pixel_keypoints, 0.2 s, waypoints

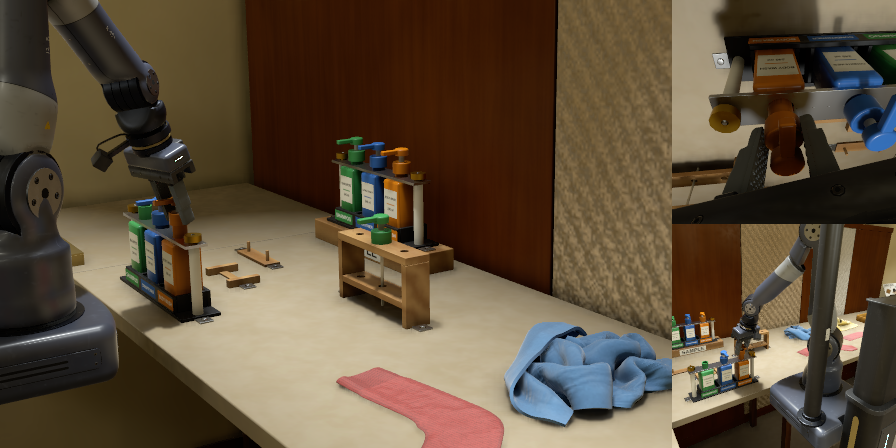R -252 -16 1717, 26 85 45, -72 -15 68, 31. Base. Camera 549, -3 -97 -24

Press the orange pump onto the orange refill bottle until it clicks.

R319389501347490507339487495 B500500500
